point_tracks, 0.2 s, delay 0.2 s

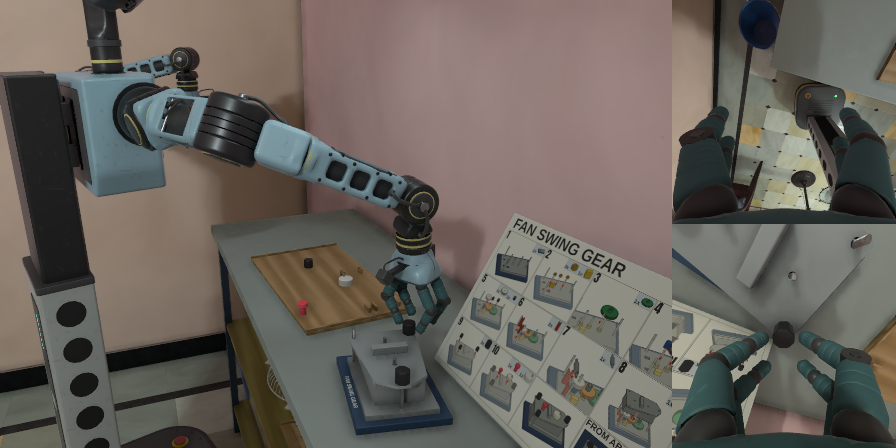R 141 164 970, 8 93 37, -72 -20 67, 30, tips 19 -23 131, 19 23 131, -19 23 131, -19 -23 131. L -425 -258 1629, 1 95 31, 57 25 -78, 112, tips 19 66 131, 19 -66 131, -19 -66 131, -19 66 131. Base. Camera 555, -1 -95 -31
0: (413.0, 254.5, 0.926)
1: (426.5, 320.7, 0.953)
2: (403.4, 311.6, 0.987)
3: (0.019, -0.023, 0.131)
4: (0.019, 0.023, 0.131)
5: (-0.019, 0.023, 0.131)
6: (-0.019, -0.023, 0.131)
10: (187.5, 94.5, 1.592)
11: (199.8, 138.8, 1.577)
12: (183.4, 133.3, 1.680)
13: (0.019, 0.066, 0.131)
14: (0.019, -0.066, 0.131)
15: (-0.019, -0.066, 0.131)
16: (-0.019, 0.066, 0.131)
base: (0.000, 0.000, 0.000)

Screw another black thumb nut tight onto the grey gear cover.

0: (413.0, 254.4, 0.926)
1: (423.5, 319.3, 0.958)
2: (406.3, 312.6, 0.982)
3: (0.019, -0.018, 0.131)
4: (0.019, 0.016, 0.131)
5: (-0.019, 0.018, 0.131)
6: (-0.019, -0.018, 0.131)
10: (187.4, 94.5, 1.592)
11: (199.8, 138.8, 1.577)
12: (183.4, 133.3, 1.680)
